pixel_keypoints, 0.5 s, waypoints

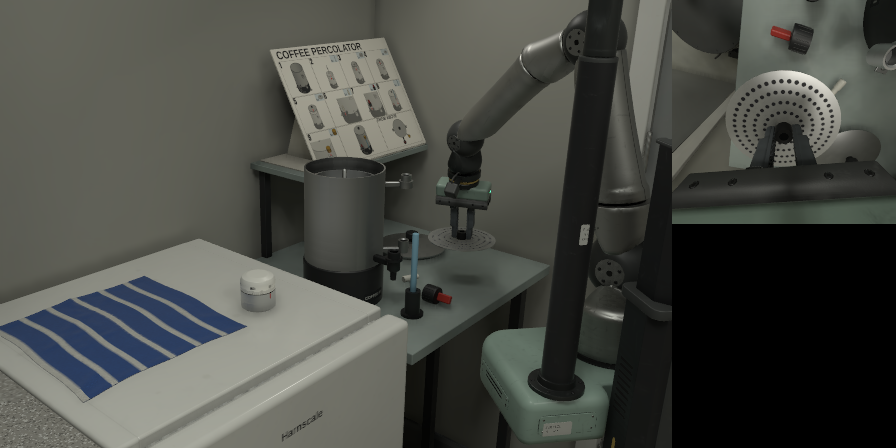R 279 18 1593, 5 87 49, -93 -13 33, 21. Base. Camera 686, 1 -94 -34

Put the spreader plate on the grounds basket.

R609325461612404466602404461 B500500500
